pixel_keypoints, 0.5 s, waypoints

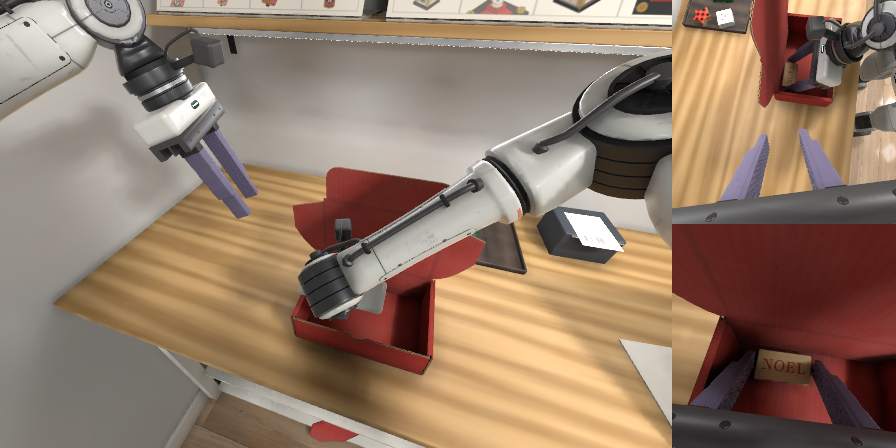R 33 137 554, 15 26 95, 96 19 -20, 84. L -152 -41 441, 34 70 63, 0 67 -74, 44. Base. Head 0 42. Camera 494, 0 -74 -67

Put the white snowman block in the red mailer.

R509553389492557414541574413 B500500500 E501500
